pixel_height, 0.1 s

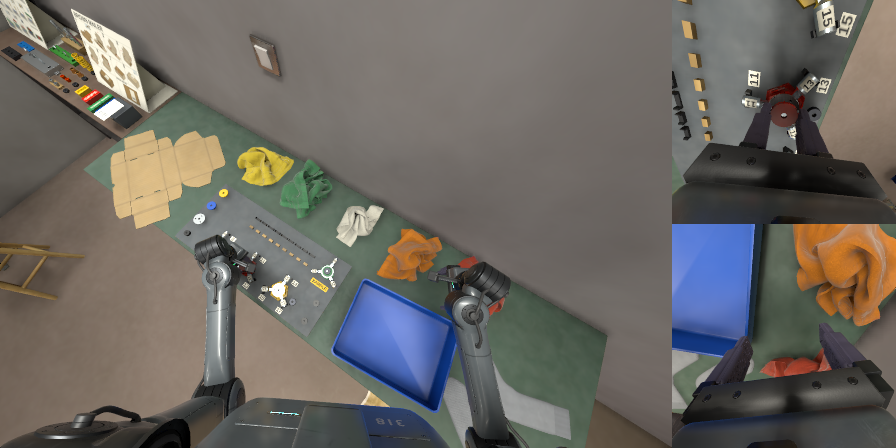R 339 725 62, 0 100 0, 7 0 100, 94. L -336 805 156, 0 100 0, -55 0 -83, 36. Base. Camera 869, 0 93 36, 100 0 0

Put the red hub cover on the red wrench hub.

L243264057500500500490 B500500500
